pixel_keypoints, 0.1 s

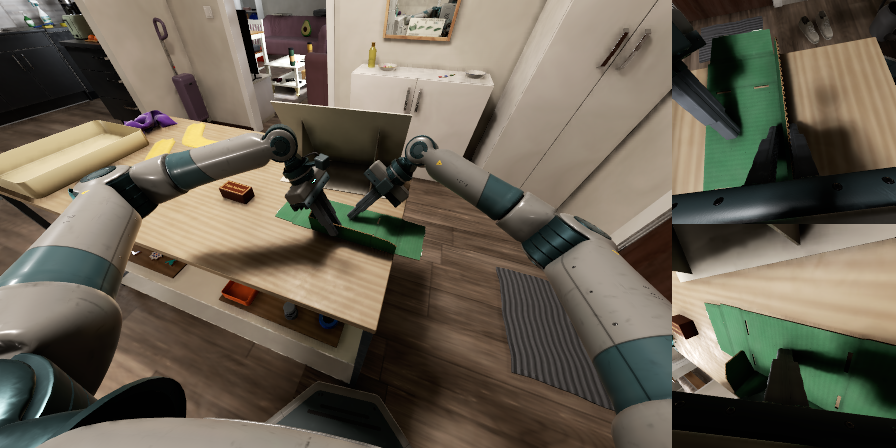R 51 -30 692, -64 58 50, 69 72 5, 0. L -4 11 622, 45 72 52, -36 68 -64, 18. Base. Camera 496, 0 -69 -72

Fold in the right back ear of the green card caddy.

R543449509513484509518491509 L474452512495508507499498499 B500500500
